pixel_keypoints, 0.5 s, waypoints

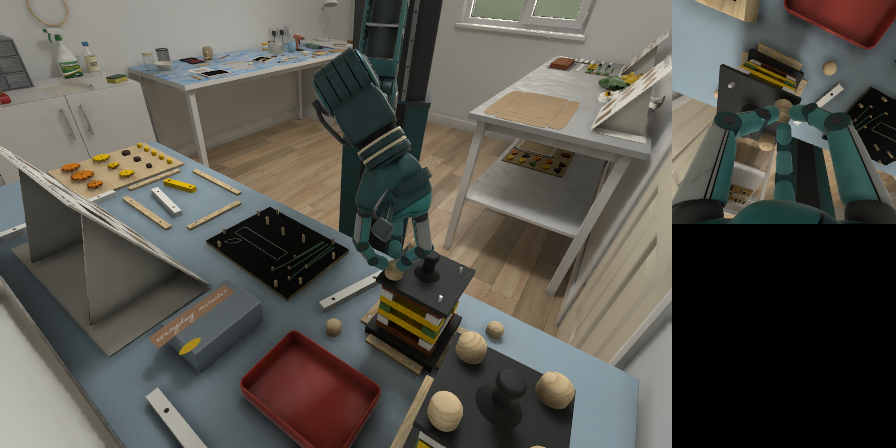R 83 48 505, 9 80 60, -71 -37 60, 14, tips 0 -15 152, 14 8 153, -13 7 152. Base. Camera 501, 3 -81 -58

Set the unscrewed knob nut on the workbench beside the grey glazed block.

R557442500560561488553535509t500499500i500500500m499500501 B500500500
